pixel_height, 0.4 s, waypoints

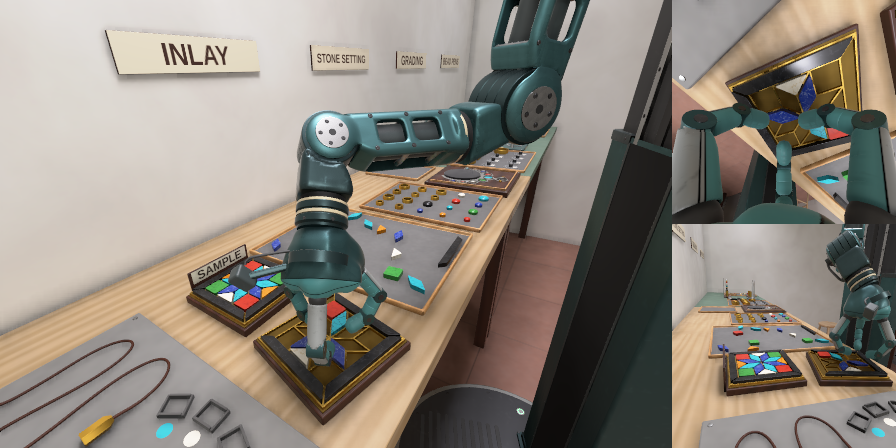R -20 304 316, 4 100 0, 18 -1 98, 37, tips 0 -27 137, 23 13 136, -23 13 136. Base. Camera 352, -2 41 91, 100 5 0

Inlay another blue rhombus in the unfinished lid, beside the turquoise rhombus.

R313289077501534501500t500500500i500500500m500500500 B500500500
